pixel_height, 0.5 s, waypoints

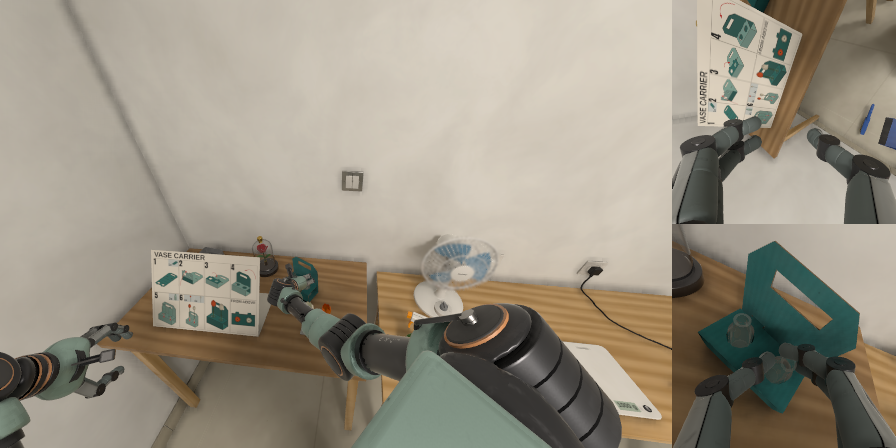R -132 739 633, 19 64 75, 91 -40 11, 12, tips 0 -18 145, 12 3 143, -12 19 147. L -471 509 234, -8 81 57, 19 58 -79, 50, tips 0 34 145, 12 -33 146, -12 -33 146. Base. Head -43 35. Camera 829, 0 58 82, 100 0 0

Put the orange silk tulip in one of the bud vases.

R303280090500500500520t500493500i500521504m500505500 L117353320500500500499t500500500i500500500m500500500 B500500500
